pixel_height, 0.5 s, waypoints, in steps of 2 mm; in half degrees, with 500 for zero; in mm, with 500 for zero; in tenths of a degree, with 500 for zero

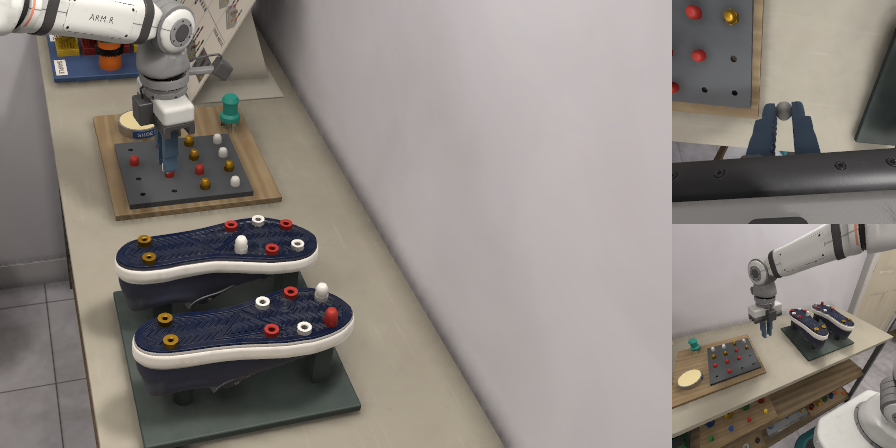R -186 747 1126, 1 100 1, 50 0 -86, 14. Base. Camera 1663, 6 60 80, 100 -10 0

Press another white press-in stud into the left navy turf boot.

R216182489499500500486
